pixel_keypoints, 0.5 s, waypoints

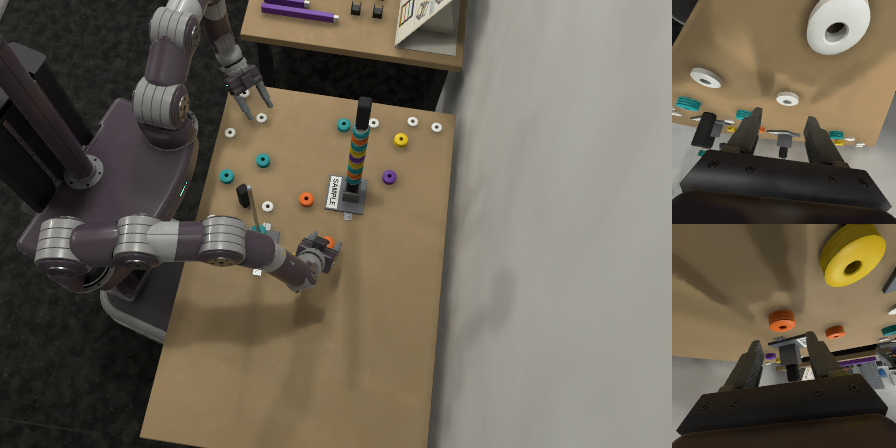R -27 49 1613, 25 -32 91, -92 -38 12, 60. L -226 -336 1774, 42 78 46, 77 -57 27, 60. Base. Camera 1568, 4 -38 -93

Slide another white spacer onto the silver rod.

R477551500503534500476517500 L406285512436328511414349512 B500500500
